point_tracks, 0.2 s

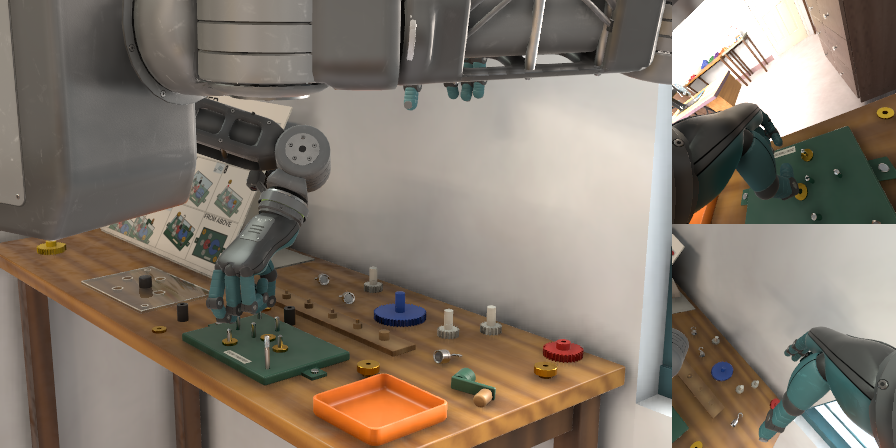R 118 -154 1197, 1 97 24, 56 -21 80, 96, tips 15 -12 123, 21 106 124, 4 106 125, -13 107 122. L -116 124 1277, 0 97 24, 59 -20 78, 17, tips 17 -25 107, 17 -69 108, 7 -43 74, -10 -40 66. Base. Camera 1278, -1 -97 -24
0: (436.2, -10.0, 1.168)
1: (410.1, 98.7, 1.150)
2: (456.8, 88.7, 1.244)
3: (0.015, -0.012, 0.123)
4: (0.021, 0.106, 0.124)
5: (0.004, 0.106, 0.125)
6: (-0.013, 0.107, 0.122)
10: (241.5, 228.7, 1.248)
11: (253.4, 316.4, 1.291)
12: (234.1, 324.3, 1.263)
13: (0.017, -0.025, 0.107)
14: (0.017, -0.069, 0.108)
15: (0.007, -0.043, 0.074)
16: (-0.010, -0.040, 0.066)
base: (0.000, 0.000, 0.000)

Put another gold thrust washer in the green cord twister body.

0: (436.3, -10.0, 1.168)
1: (410.2, 98.7, 1.150)
2: (456.9, 88.6, 1.244)
10: (251.2, 230.6, 1.252)
11: (264.1, 318.3, 1.295)
12: (242.4, 325.3, 1.269)
13: (0.017, -0.024, 0.107)
14: (0.017, -0.068, 0.108)
